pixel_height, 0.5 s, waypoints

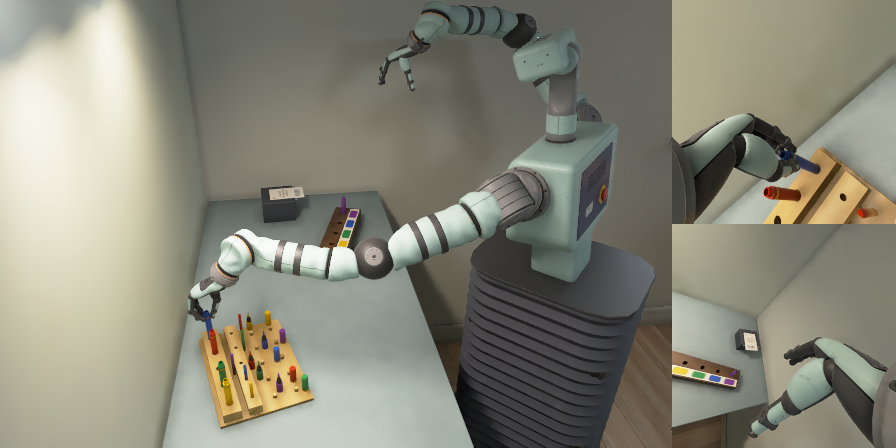R 157 439 1477, 0 100 0, -78 0 63, 81, tips 13 -10 103, 18 89 104, 3 90 105. L -313 832 995, 0 100 0, 98 0 18, 7, tips 13 -30 104, 21 -49 105, 5 -49 105. Base. Camera 934, -1 51 86, 100 2 0

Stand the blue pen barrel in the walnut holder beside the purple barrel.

R396083496500500500500 L224289132500500500493t501492498i499503499m501503499 B500500500
